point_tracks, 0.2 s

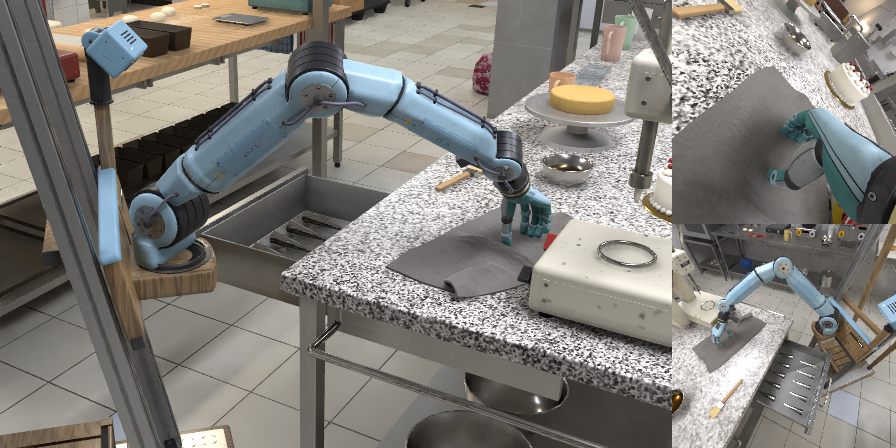R 370 23 1675, 0 91 42, 67 -31 67, 58, tips 14 12 124, 21 85 126, 4 85 125, -12 85 122, -28 86 109. Camera 889, 2 -91 -42
0: (521.3, 179.7, 1.624)
1: (505.6, 240.4, 1.649)
2: (525.5, 228.1, 1.701)
3: (0.014, 0.012, 0.124)
4: (0.021, 0.085, 0.126)
5: (0.004, 0.085, 0.125)
6: (-0.012, 0.085, 0.122)
7: (-0.028, 0.086, 0.109)

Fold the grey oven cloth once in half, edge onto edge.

0: (501.4, 186.7, 1.599)
1: (486.8, 248.8, 1.621)
2: (505.4, 234.4, 1.679)
3: (0.015, 0.008, 0.124)
4: (0.021, 0.084, 0.126)
5: (0.004, 0.084, 0.126)
6: (-0.013, 0.085, 0.122)
